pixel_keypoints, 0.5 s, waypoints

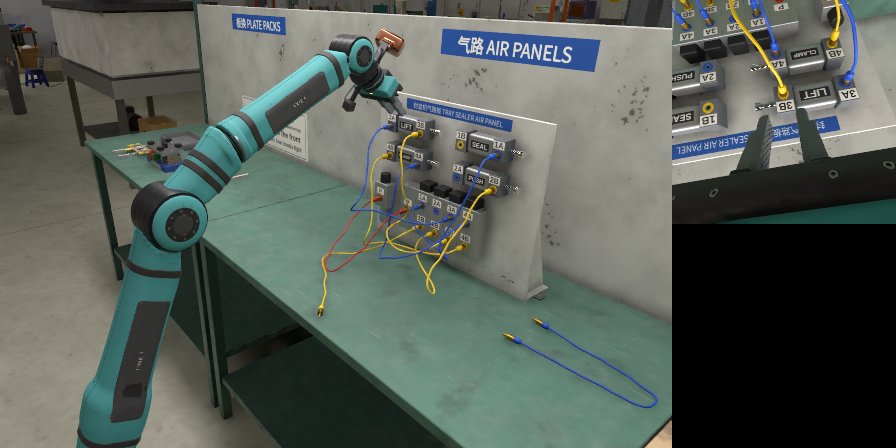R 156 -298 1364, 54 41 73, -68 -30 67, 28. Base. Camera 1597, 0 -91 -41

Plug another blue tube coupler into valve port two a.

R613310349631353378611350371 B500500500
